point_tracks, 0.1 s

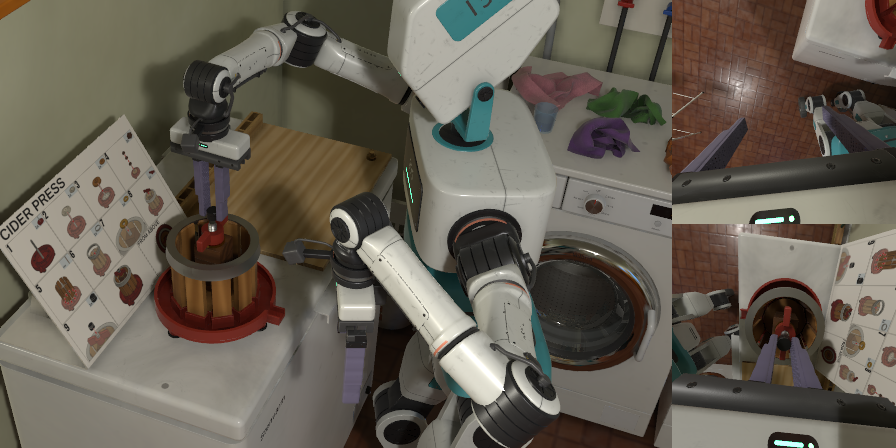R -217 -25 1626, -4 78 62, -92 -28 28, 23. L 18 198 1345, -5 79 62, -5 -62 78, 128. Base. Camera 1243, 5 -79 -62
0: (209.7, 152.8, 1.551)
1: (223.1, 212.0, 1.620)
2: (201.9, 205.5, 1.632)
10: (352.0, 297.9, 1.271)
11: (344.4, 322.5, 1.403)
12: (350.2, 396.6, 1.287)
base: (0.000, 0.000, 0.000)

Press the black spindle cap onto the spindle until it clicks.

0: (209.0, 153.6, 1.550)
1: (216.5, 211.3, 1.622)
2: (206.3, 208.1, 1.627)
10: (352.0, 297.8, 1.271)
11: (344.4, 322.3, 1.403)
12: (350.3, 396.5, 1.287)
